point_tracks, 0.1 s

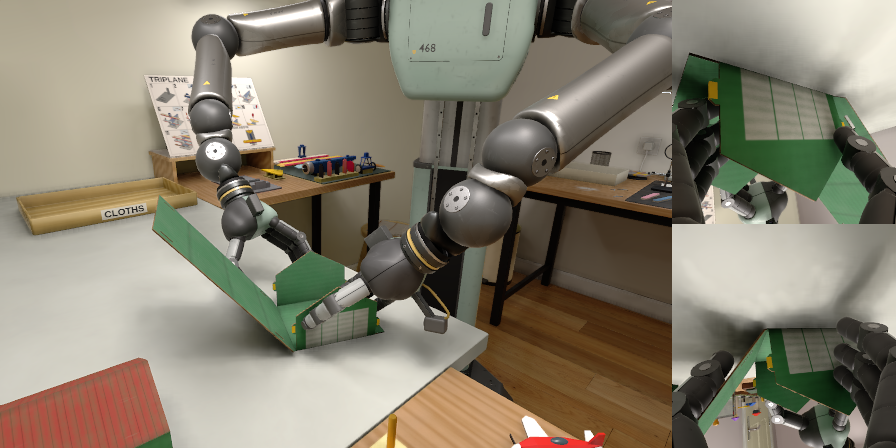R -96 90 649, 47 86 -20, 77 -28 57, 85, tips 0 -52 145, 23 51 147, 0 50 146, -23 51 147. L 0 120 559, -67 57 49, -55 7 -83, 84, tips 0 52 145, 23 -51 146, 0 -50 147, -23 -50 147. Base. Camera 1139, 1 -94 -33
0: (245.2, 215.1, 0.673)
1: (247.4, 290.5, 0.619)
2: (302.3, 267.2, 0.679)
3: (0.000, -0.052, 0.145)
4: (0.023, 0.051, 0.147)
5: (0.000, 0.050, 0.146)
6: (-0.023, 0.051, 0.147)
10: (398.5, 264.4, 0.500)
11: (312.7, 318.6, 0.515)
12: (353.6, 299.8, 0.602)
13: (0.000, 0.052, 0.145)
14: (0.023, -0.051, 0.146)
15: (0.000, -0.050, 0.147)
16: (-0.023, -0.050, 0.147)
base: (0.000, 0.000, 0.000)

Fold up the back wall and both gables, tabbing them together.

0: (255.3, 209.1, 0.671)
1: (255.3, 284.6, 0.617)
2: (310.2, 263.9, 0.679)
6: (-0.023, 0.050, 0.147)
10: (399.2, 271.8, 0.506)
11: (313.7, 324.9, 0.519)
12: (353.8, 306.6, 0.606)
14: (0.023, -0.053, 0.148)
